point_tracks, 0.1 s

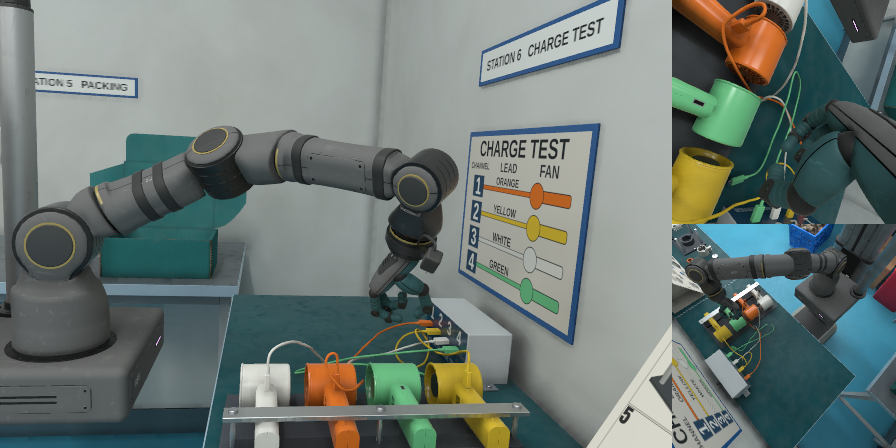R 105 135 730, 48 80 36, -83 28 47, 8, tips 15 24 90, 15 54 91, 5 37 62. Base. Camera 356, 5 -99 -14
0: (371.1, 252.1, 0.686)
1: (418.7, 316.8, 0.723)
2: (400.6, 320.7, 0.736)
3: (0.015, 0.024, 0.090)
4: (0.015, 0.054, 0.091)
5: (0.005, 0.037, 0.062)
base: (0.000, 0.000, 0.000)

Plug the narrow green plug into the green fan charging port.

0: (373.7, 244.6, 0.716)
1: (415.8, 312.7, 0.746)
2: (397.8, 319.8, 0.750)
3: (0.014, 0.025, 0.091)
4: (0.015, 0.054, 0.092)
5: (0.005, 0.036, 0.062)
